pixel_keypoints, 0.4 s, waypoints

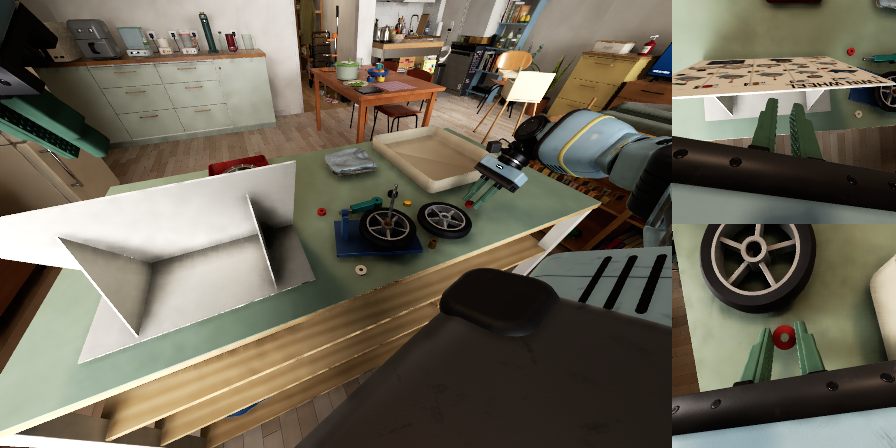R 392 -66 646, -51 74 44, -36 -65 67, 24. L -239 -76 206, -7 26 96, 99 -8 9, 15. Base. Camera 429, 0 -73 -68

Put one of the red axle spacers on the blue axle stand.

R648363329616436342608431319 L070121498 B500500500
